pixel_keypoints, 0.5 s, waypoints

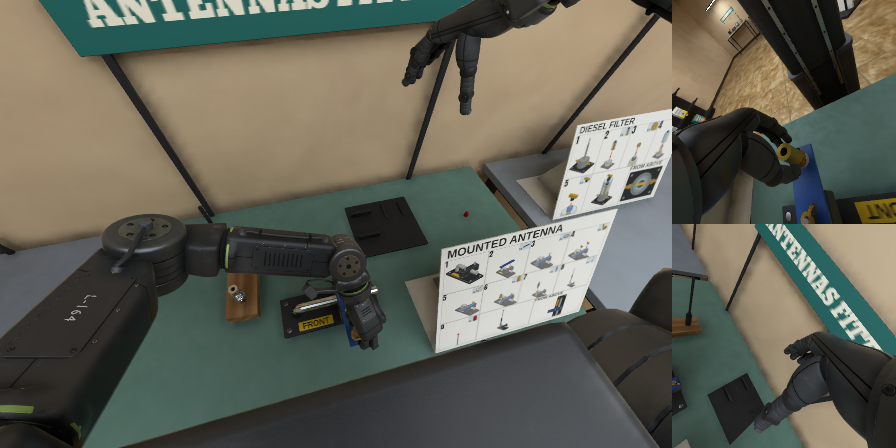R 140 -186 364, -1 58 82, -63 -64 44, 81, tips 13 -10 103, 18 89 104, 3 90 105, -11 90 102, -24 88 86. L 47 232 559, -5 56 83, -54 -71 45, 30, tips 12 -18 104, 20 -61 106, 5 -61 105, -9 -34 54, -18 -33 48. Base. Head -14 55. Camera 710, 0 -57 -82

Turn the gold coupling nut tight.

R634136498t500500500 L541629518509662462532654537t500500500i499500499m500500500r500500502l500500501 B500500500
